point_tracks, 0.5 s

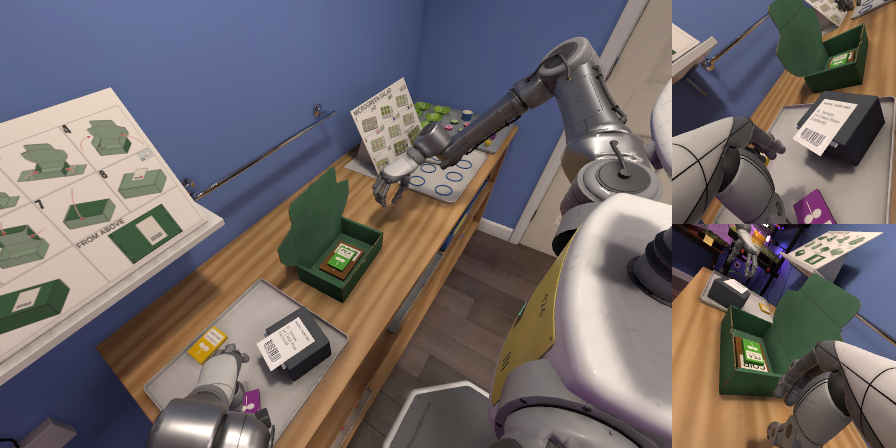R 172 -75 988, -14 77 62, -91 14 -38, 27, tips 15 29 134, 25 72 136, 7 73 135, -11 72 131. L -185 324 599, 4 69 72, 24 70 -68, 104, tips 9 10 133, 24 -110 135, 7 -112 136, -11 -112 131. Base. Camera 762, -5 -72 -69
0: (397.9, 167.1, 0.913)
1: (394.1, 199.0, 0.997)
2: (381.7, 200.7, 0.979)
3: (0.015, 0.029, 0.134)
4: (0.025, 0.072, 0.136)
5: (0.007, 0.073, 0.135)
6: (-0.011, 0.072, 0.131)
10: (221.9, 366.7, 0.512)
11: (241.7, 423.9, 0.557)
12: (240.0, 356.7, 0.641)
13: (0.009, 0.010, 0.133)
14: (0.024, -0.110, 0.135)
15: (0.007, -0.112, 0.136)
16: (-0.011, -0.112, 0.131)
base: (0.000, 0.000, 0.000)

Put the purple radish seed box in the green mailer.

0: (397.8, 167.1, 0.913)
1: (394.0, 199.0, 0.997)
2: (381.7, 200.7, 0.979)
3: (0.015, 0.029, 0.133)
4: (0.026, 0.072, 0.136)
6: (-0.011, 0.073, 0.131)
10: (216.8, 372.9, 0.506)
11: (238.1, 430.3, 0.551)
12: (235.4, 362.3, 0.634)
13: (0.009, 0.009, 0.134)
14: (0.025, -0.112, 0.136)
